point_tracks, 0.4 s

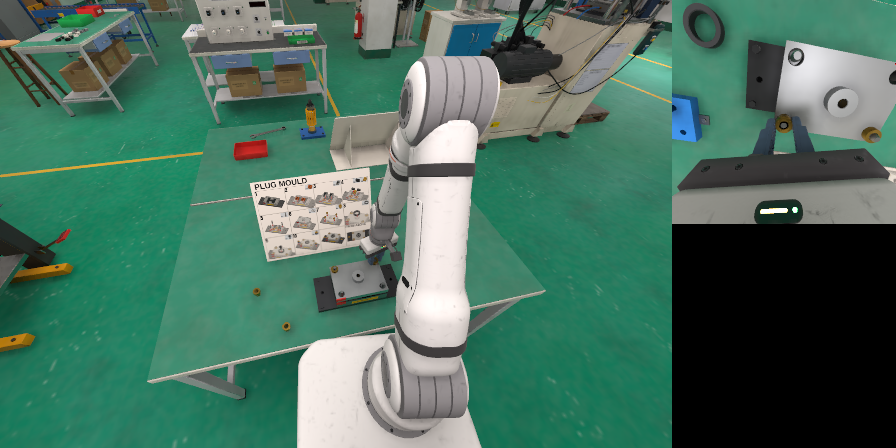R 132 120 825, 0 64 77, -89 35 -29, 24. Base. Camera 1601, 0 -65 -76
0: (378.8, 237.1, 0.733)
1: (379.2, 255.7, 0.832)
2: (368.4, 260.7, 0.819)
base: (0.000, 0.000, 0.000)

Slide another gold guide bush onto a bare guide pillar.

0: (378.3, 238.9, 0.740)
1: (376.1, 258.4, 0.835)
2: (371.0, 260.8, 0.829)
